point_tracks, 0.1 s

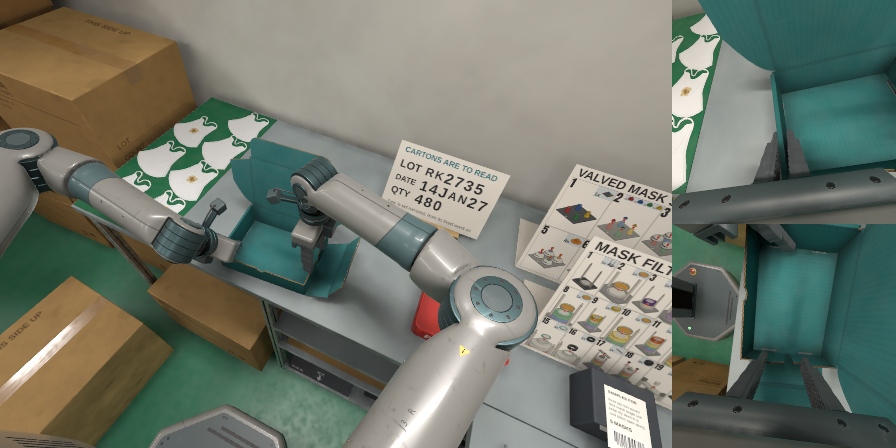R -54 78 781, -6 59 80, 37 -73 57, 61. L -271 52 843, 6 9 99, 93 36 -9, 12. Base. Camera 750, 7 -60 -80
0: (313.7, 226.1, 0.685)
1: (306.3, 268.1, 0.758)
2: (319.6, 242.1, 0.804)
10: (212.6, 241.6, 0.724)
11: (238.2, 245.0, 0.842)
12: (227.4, 240.6, 0.844)
base: (0.000, 0.000, 0.000)

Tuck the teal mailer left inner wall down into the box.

0: (313.7, 228.9, 0.692)
1: (305.9, 270.4, 0.765)
2: (319.3, 244.4, 0.812)
10: (210.2, 240.1, 0.728)
11: (236.7, 244.3, 0.845)
12: (228.1, 240.8, 0.849)
